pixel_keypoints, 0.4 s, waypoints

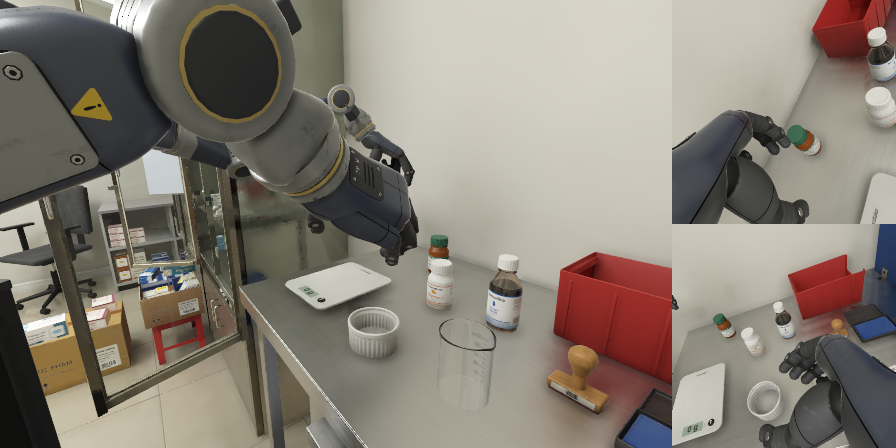R 17 3 354, -16 43 89, 99 6 15, 60, tips 15 10 125, 21 85 126, 4 86 125, -12 87 122, -27 89 109. L 131 -95 776, 2 97 24, -100 0 9, 60, tips 15 -11 124, 24 -85 125, 6 -86 125, -10 -41 66, -22 -39 59. Camera 344, -3 -97 -25

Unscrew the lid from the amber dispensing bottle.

R561603620484582592546573621t500497500i500501500m500499500r500500500 L585404522567475519601473525t500503500i500499500m500501500r500500500l500500501
